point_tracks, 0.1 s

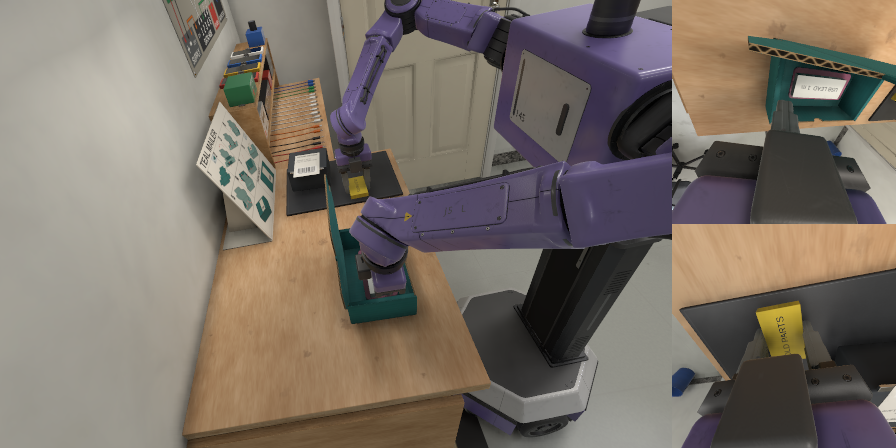R 62 -112 1033, 15 73 67, -98 19 1, 50. L 91 113 651, 12 52 85, -12 -84 53, 0. Base. Camera 642, -15 -73 -67
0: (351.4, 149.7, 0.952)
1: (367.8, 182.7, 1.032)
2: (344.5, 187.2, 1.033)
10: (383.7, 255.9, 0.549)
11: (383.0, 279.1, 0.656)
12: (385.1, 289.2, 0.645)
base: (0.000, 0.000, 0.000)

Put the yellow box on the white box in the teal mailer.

0: (349.1, 132.8, 0.915)
1: (364.6, 168.8, 0.995)
2: (343.9, 172.8, 0.996)
10: (383.6, 255.8, 0.549)
11: (383.0, 279.0, 0.656)
12: (385.1, 289.2, 0.645)
